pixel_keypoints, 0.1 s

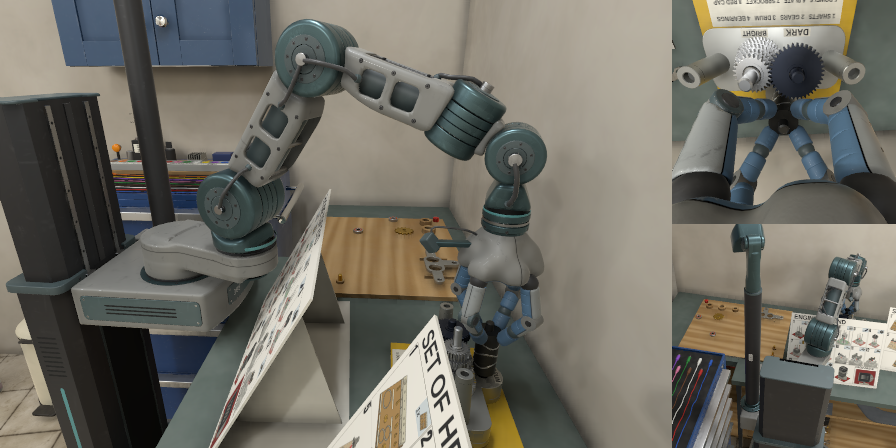R 230 153 604, 2 93 36, 79 -24 56, 27, tips 0 -24 156, 23 0 157, 0 22 157, -23 0 157. Base. Camera 1292, 0 -93 -36

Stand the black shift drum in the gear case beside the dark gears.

R662547502646661509658649495t500519491i469498481m500469481r530497482
